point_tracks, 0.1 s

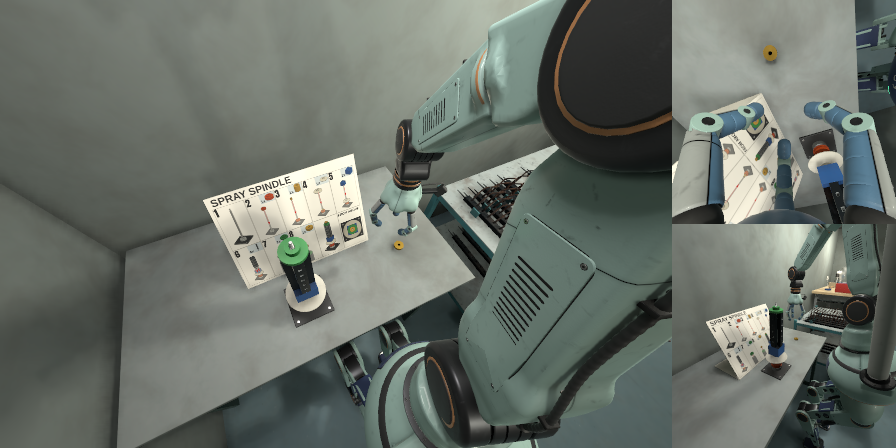R 150 -7 640, -1 57 82, -44 73 -51, 53, tips 0 -34 146, 30 17 146, -30 17 147. Base. Camera 728, 0 -56 -83
0: (401.9, 189.5, 0.541)
1: (395.6, 210.7, 0.659)
2: (386.7, 230.7, 0.621)
3: (0.000, -0.034, 0.146)
4: (0.030, 0.017, 0.146)
5: (-0.030, 0.017, 0.147)
base: (0.000, 0.000, 0.000)

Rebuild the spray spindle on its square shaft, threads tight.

0: (406.9, 200.4, 0.595)
1: (401.3, 218.0, 0.712)
2: (391.7, 236.4, 0.677)
3: (0.000, -0.035, 0.146)
